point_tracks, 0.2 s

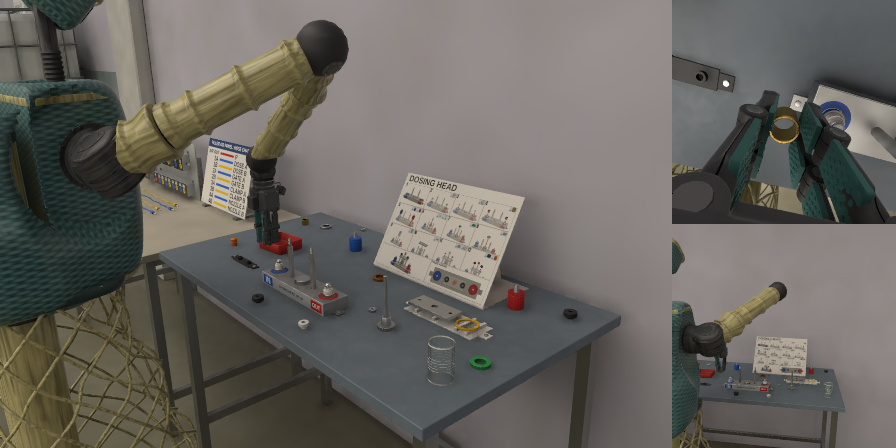R -200 36 1735, 4 95 30, 60 22 -77, 22. Base. Camera 668, -4 -95 -30
0: (263.6, 195.9, 1.699)
1: (263.1, 233.8, 1.751)
2: (270.4, 237.1, 1.719)
base: (0.000, 0.000, 0.000)

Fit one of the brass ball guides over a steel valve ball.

0: (269.9, 199.1, 1.663)
1: (269.5, 237.9, 1.713)
2: (276.5, 241.1, 1.683)
